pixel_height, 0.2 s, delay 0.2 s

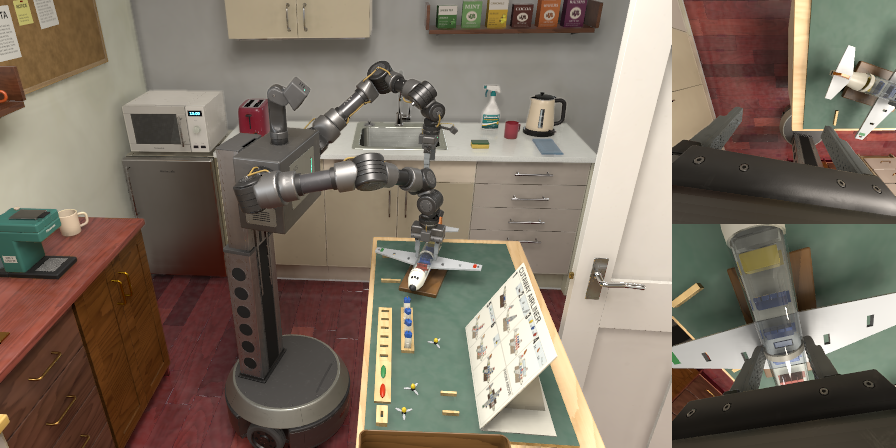R 298 970 1611, 0 100 0, 93 0 -38, 53. L 352 756 1964, 0 100 0, -33 0 -94, 110. Base. Camera 1080, -1 46 89, 100 2 0

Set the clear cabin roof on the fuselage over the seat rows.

R425257099500500500492 B500500500
